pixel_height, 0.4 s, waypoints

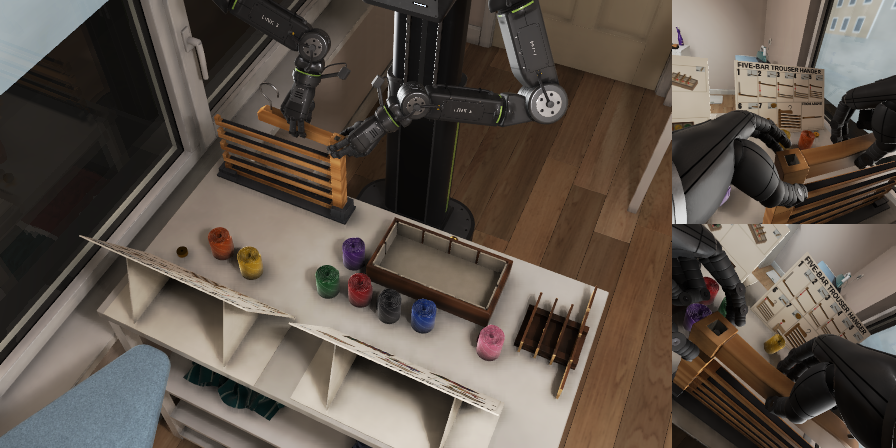R -119 1192 1203, -3 99 10, -44 8 -90, 17, tips 13 23 105, 21 53 105, 4 52 106, -8 36 47, -18 35 43. L -37 1195 1162, -68 64 35, 45 0 89, 43, tips 12 -11 105, 20 -67 106, 5 -67 105, -8 -33 55, -18 -33 50. Base. Camera 1463, -3 79 61, 100 4 0

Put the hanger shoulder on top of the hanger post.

R302128272500500500485t502521493i498491497m500487494r500499501l500500500 L337141267500500500496t500497500i500503500m500503500r500500500l500500500 B500500500
